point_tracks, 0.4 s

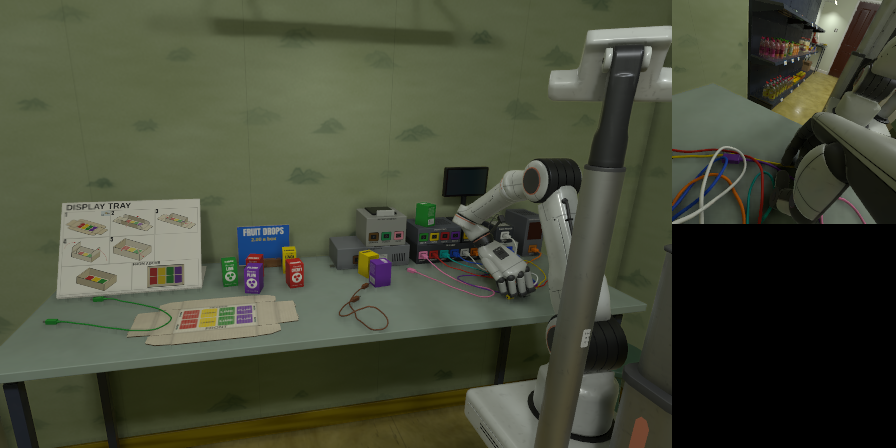R 587 228 1322, 33 86 38, 37 26 -89, 2, tips 25 47 152, 26 79 154, 9 61 103, -14 57 92, -30 56 83. Base. Camera 1391, 1 -96 -27
0: (510.2, 262.9, 1.276)
1: (513.8, 292.1, 1.332)
2: (519.0, 294.9, 1.312)
3: (0.025, 0.047, 0.152)
4: (0.026, 0.079, 0.154)
5: (0.009, 0.061, 0.103)
6: (-0.014, 0.057, 0.092)
7: (-0.030, 0.056, 0.083)
base: (0.000, 0.000, 0.000)

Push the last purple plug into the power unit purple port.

0: (519.9, 263.2, 1.281)
1: (520.8, 290.0, 1.348)
2: (527.8, 292.8, 1.328)
3: (0.025, 0.048, 0.154)
4: (0.025, 0.087, 0.157)
5: (0.008, 0.062, 0.105)
6: (-0.014, 0.057, 0.094)
7: (-0.030, 0.056, 0.084)
